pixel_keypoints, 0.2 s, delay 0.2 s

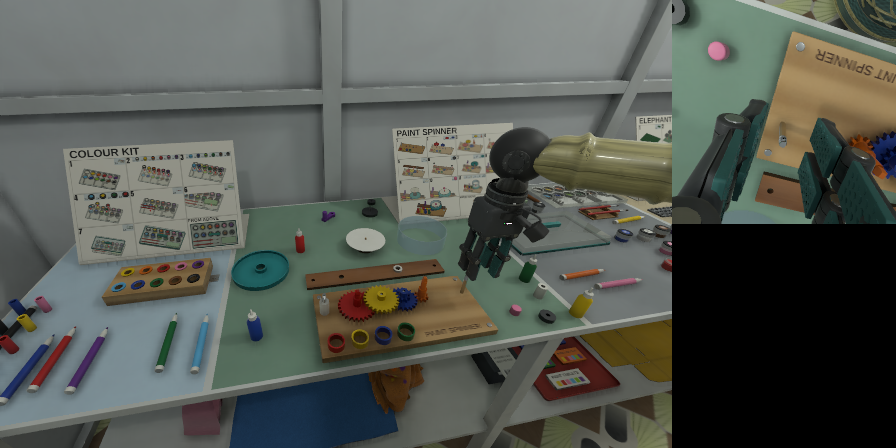R 294 83 595, -1 84 54, -98 8 -15, 38. Base. Camera 1306, 0 -84 -54

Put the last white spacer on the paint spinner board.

R699490532690560528666564529 B500500500
